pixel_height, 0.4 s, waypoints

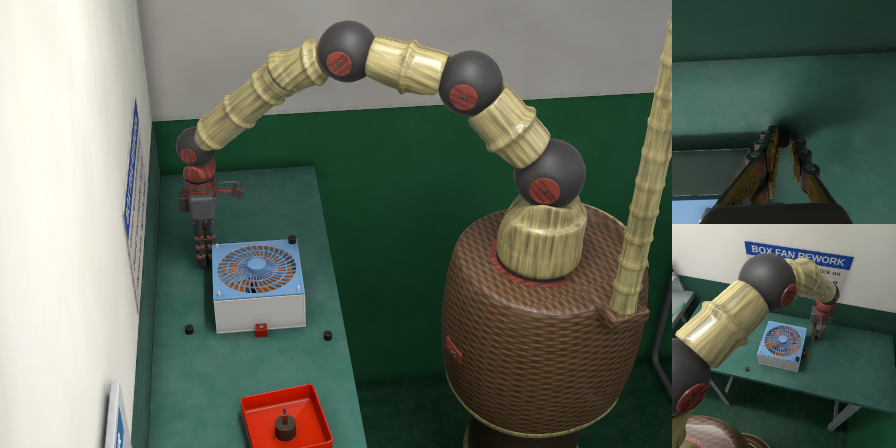R -283 1318 1710, 1 100 0, -12 0 99, 15. Base. Camera 1344, 0 59 81, 100 0 0

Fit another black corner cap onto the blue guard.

R205220125500500500493 B500500500
